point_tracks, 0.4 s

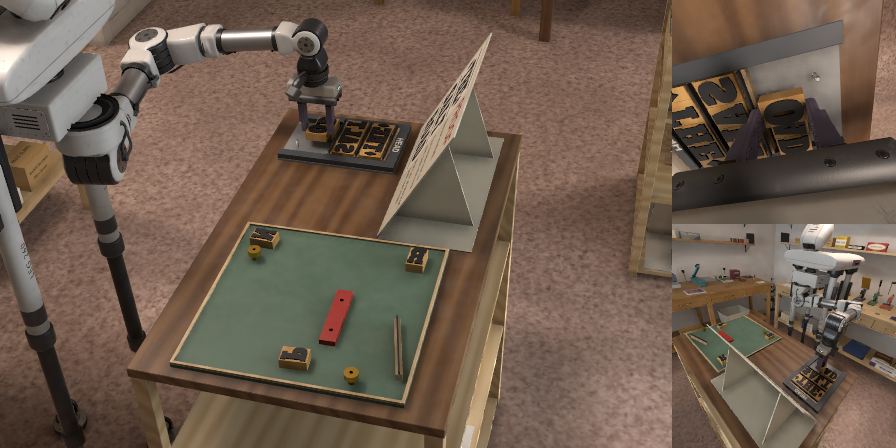R -42 -222 2196, 6 79 61, -96 -13 26, 49. Base. Camera 1226, -5 -79 -61
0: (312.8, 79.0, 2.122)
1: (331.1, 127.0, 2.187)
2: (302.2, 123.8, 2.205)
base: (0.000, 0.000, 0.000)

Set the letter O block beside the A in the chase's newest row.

0: (313.4, 85.7, 2.134)
1: (329.7, 133.1, 2.200)
2: (304.7, 130.2, 2.215)
